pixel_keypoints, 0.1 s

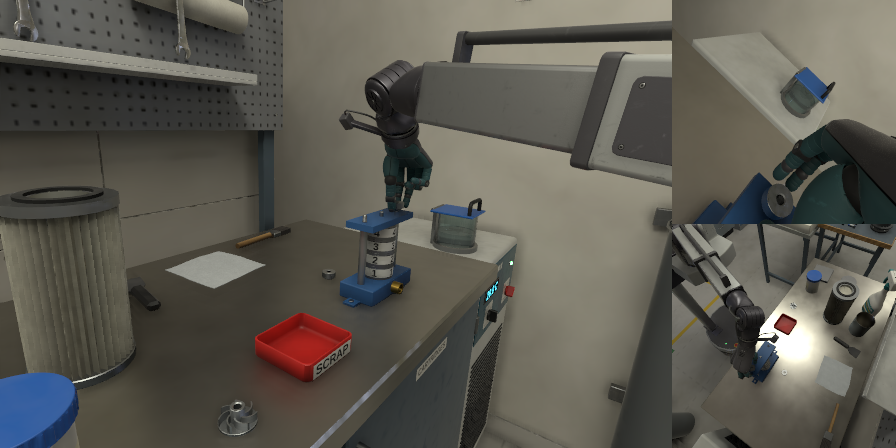R 120 -42 765, -6 97 25, 49 -19 85, 37, tips 15 22 122, 24 74 123, 6 73 122, -9 31 77, -18 32 68. Base. Camera 319, 4 -96 -26

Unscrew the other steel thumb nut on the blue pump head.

R565372502550467518568464487t500504500i500493500m500495500r500500501l500501502 B500500500
